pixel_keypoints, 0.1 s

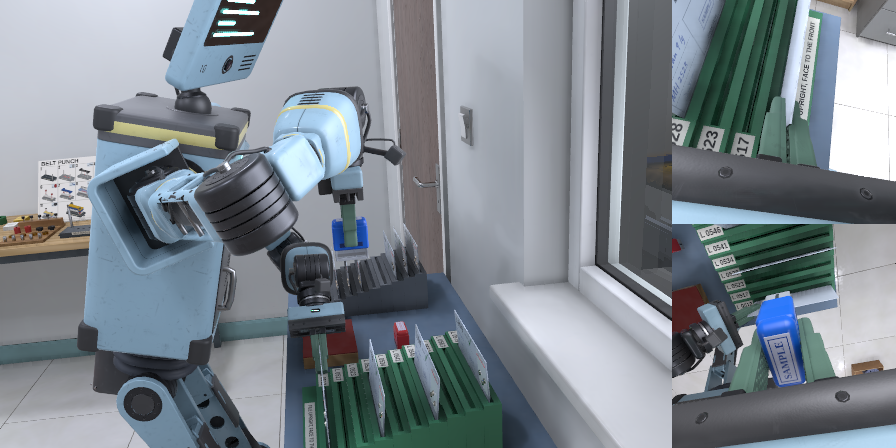R 23 20 1058, 8 95 29, 6 29 -96, 26. L -28 273 1224, 11 85 -52, -99 11 -4, 0. Base. Camera 681, -8 -96 -27

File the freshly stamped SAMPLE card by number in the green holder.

R507411500513513488513519512 L479630498479718500490716500
